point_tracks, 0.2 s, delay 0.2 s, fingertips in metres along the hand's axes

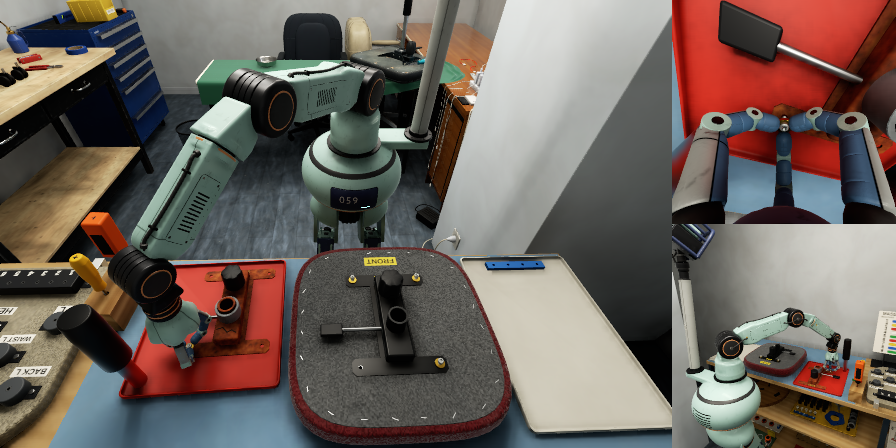R -312 263 678, -2 73 68, 99 8 -6, 13, tips 0 -14 132, 13 7 132, -13 7 132. Base. Camera 679, 1 -73 -68
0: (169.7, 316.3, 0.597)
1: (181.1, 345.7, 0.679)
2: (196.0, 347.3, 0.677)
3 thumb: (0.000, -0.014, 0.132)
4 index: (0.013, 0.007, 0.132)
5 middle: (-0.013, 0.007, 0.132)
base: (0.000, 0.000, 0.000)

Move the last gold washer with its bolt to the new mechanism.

0: (182.5, 308.6, 0.568)
1: (195.8, 340.6, 0.650)
2: (205.3, 341.8, 0.649)
3 thumb: (0.000, -0.010, 0.129)
4 index: (0.007, 0.003, 0.128)
5 middle: (-0.007, 0.004, 0.128)
